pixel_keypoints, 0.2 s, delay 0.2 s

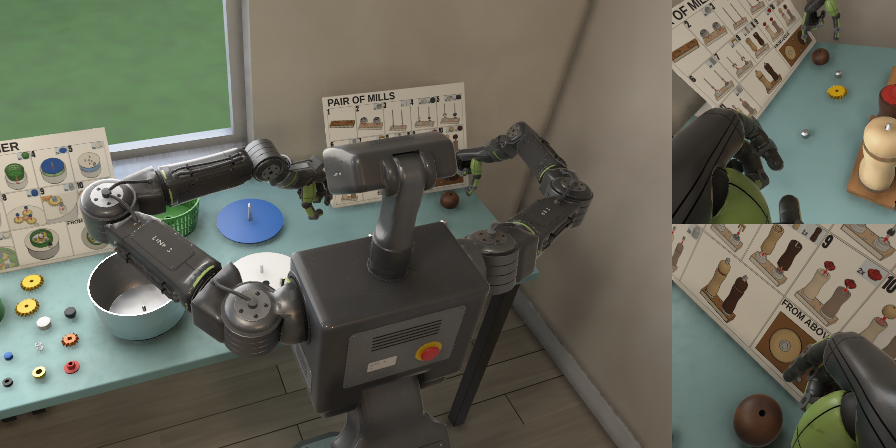R 339 -112 1649, -29 83 48, -64 -54 54, 45, tips 15 6 125, 15 88 126, 6 44 74, -10 40 66, -21 39 60. L -26 -28 1308, 30 80 51, -41 59 -70, 13, tips 18 -27 107, 17 -67 108, 6 -44 74, -10 -40 66, -22 -39 59. Base. Camera 1079, 6 -74 -67

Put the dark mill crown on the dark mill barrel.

R634385503628451502608432504t500500500i501500500m500500500r500500500l500500500 L470410500485485502489474498t499500499i500500500m500500500r500500500l500500500 B500500500
